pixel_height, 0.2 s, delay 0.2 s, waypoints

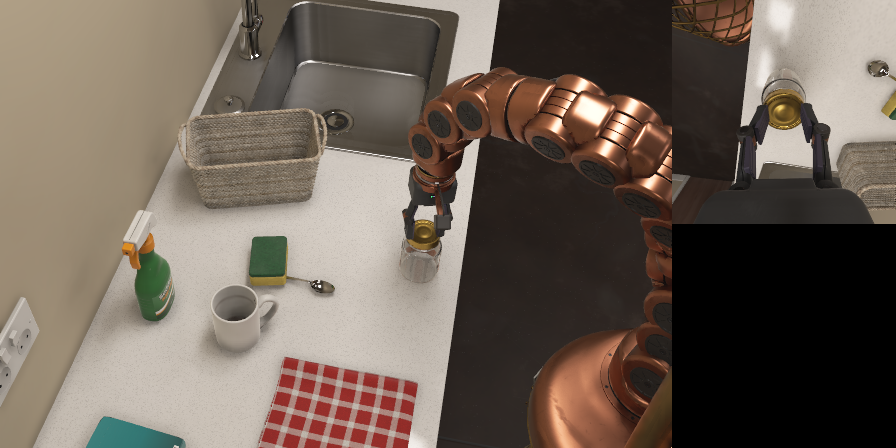R 174 1142 984, -2 100 0, -99 -2 -12, 43. Camera 1263, 1 76 66, 100 -2 0

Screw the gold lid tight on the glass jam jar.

R425232109500572498498
